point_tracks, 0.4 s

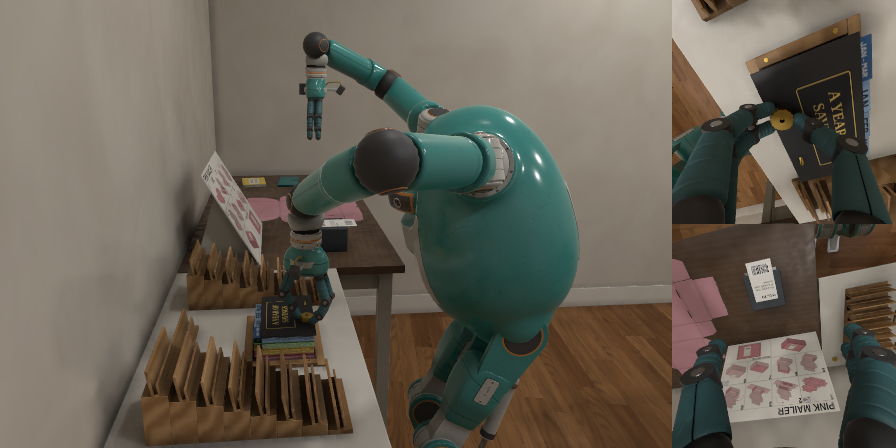R -59 -266 1650, -1 96 28, -2 28 -96, 126, tips 0 -75 146, 12 74 147, -12 74 147. L -60 180 1154, -1 96 29, -96 -10 28, 18, tips 0 18 145, 12 -18 146, -12 -16 146. Base. Camera 576, 1 -96 -28
0: (314.7, 87.0, 1.616)
1: (316.0, 126.9, 1.720)
2: (313.0, 133.4, 1.580)
3: (0.000, -0.075, 0.146)
4: (0.012, 0.074, 0.147)
5: (-0.012, 0.074, 0.147)
10: (305.1, 256.6, 1.119)
11: (296.3, 311.6, 1.159)
12: (314.0, 314.3, 1.149)
13: (0.000, 0.018, 0.145)
14: (0.012, -0.018, 0.146)
15: (-0.012, -0.016, 0.146)
base: (0.000, 0.000, 0.000)

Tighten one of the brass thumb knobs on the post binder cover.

0: (314.6, 87.1, 1.616)
1: (315.9, 127.0, 1.720)
2: (312.9, 133.6, 1.580)
10: (305.8, 256.5, 1.120)
11: (303.7, 310.5, 1.165)
12: (307.3, 315.2, 1.145)
13: (0.000, 0.007, 0.141)
14: (0.012, -0.007, 0.143)
15: (-0.012, -0.009, 0.143)
